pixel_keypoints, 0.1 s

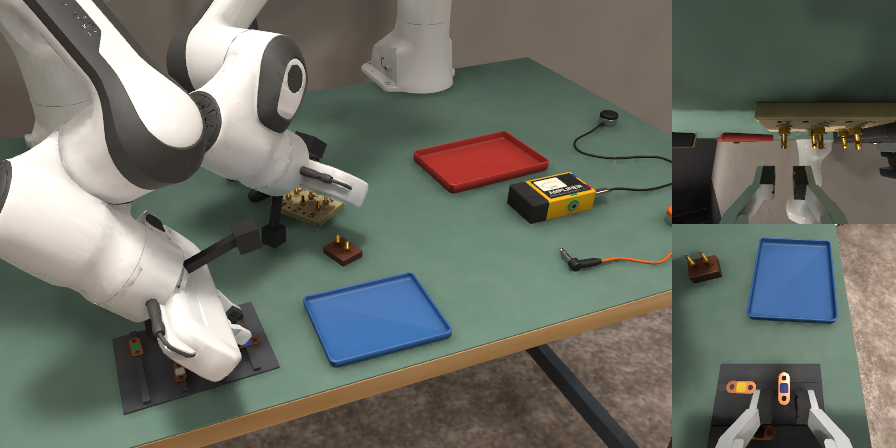R -113 110 712, 64 47 61, 37 51 -78, 19. L -23 -60 940, 46 18 87, -82 -30 49, 15. Camera 529, -2 -83 -56

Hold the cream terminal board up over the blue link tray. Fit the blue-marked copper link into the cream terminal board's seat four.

R313591510 L441420509474445508493455508
